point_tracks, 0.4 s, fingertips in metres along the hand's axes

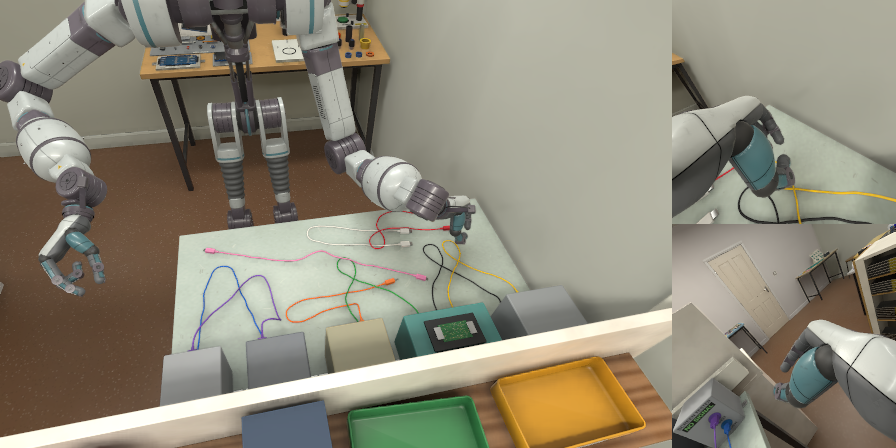R -564 134 884, 64 77 -5, -68 53 -50, 12, tips 22 35 153, 23 80 155, 8 55 93. L 375 28 1126, 40 74 54, -40 67 -63, 11, tips 24 -36 133, 26 -80 136, 9 -54 92. Base. Camera 943, 4 -65 -76
0: (55.1, 241.3, 0.890)
1: (93.8, 277.8, 0.892)
2: (79.9, 286.2, 0.876)
3 thumb: (0.022, 0.035, 0.153)
4 index: (0.023, 0.080, 0.155)
5 middle: (0.008, 0.055, 0.093)
10: (454.5, 200.8, 1.062)
11: (463.3, 236.4, 1.117)
12: (465.3, 229.1, 1.136)
13 thumb: (0.024, -0.036, 0.133)
14 index: (0.026, -0.080, 0.136)
15 middle: (0.009, -0.054, 0.092)
base: (0.000, 0.000, 0.000)

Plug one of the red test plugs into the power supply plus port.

0: (55.1, 241.2, 0.890)
1: (93.8, 277.7, 0.892)
2: (79.9, 286.2, 0.876)
3 thumb: (0.022, 0.035, 0.154)
4 index: (0.023, 0.081, 0.155)
10: (436.4, 197.3, 1.113)
11: (446.6, 227.2, 1.182)
12: (445.8, 219.7, 1.202)
